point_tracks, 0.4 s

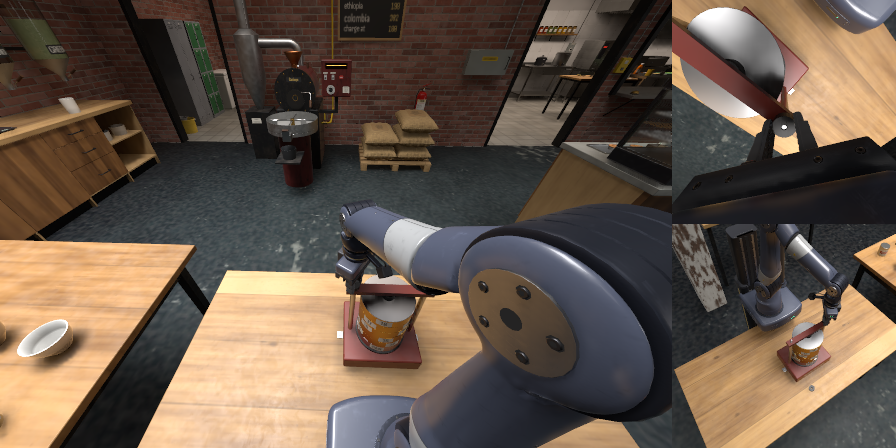R 49 160 597, 0 77 64, -58 52 -63, 29. Base. Camera 814, 0 -77 -64
0: (356.0, 252.4, 0.520)
1: (358.1, 277.0, 0.612)
2: (348.4, 289.8, 0.581)
base: (0.000, 0.000, 0.000)

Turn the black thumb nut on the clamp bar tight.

0: (356.1, 252.0, 0.520)
1: (360.7, 274.4, 0.619)
2: (345.7, 292.8, 0.574)
